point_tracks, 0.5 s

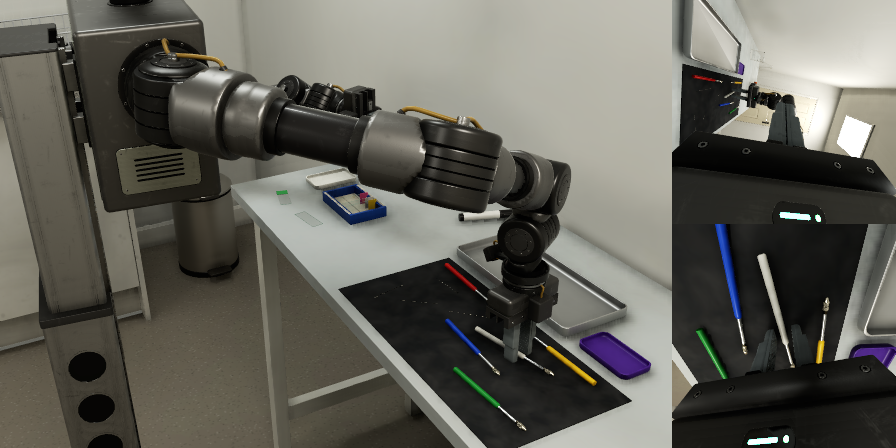R 286 197 1222, 3 89 45, 80 -29 52, 22. L 115 -190 1514, 70 30 -65, -3 -89 -45, 0. Camera 751, -3 -89 -45
0: (523.0, 283.0, 1.168)
1: (507.9, 353.4, 1.211)
2: (526.2, 343.3, 1.233)
10: (350.4, 112.5, 1.592)
11: (394.3, 120.6, 1.510)
12: (394.3, 130.3, 1.519)

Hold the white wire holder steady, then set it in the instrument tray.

0: (523.1, 280.8, 1.166)
1: (512.9, 348.8, 1.215)
2: (521.6, 344.0, 1.226)
10: (350.6, 112.5, 1.592)
11: (394.5, 120.6, 1.509)
12: (394.5, 130.3, 1.518)
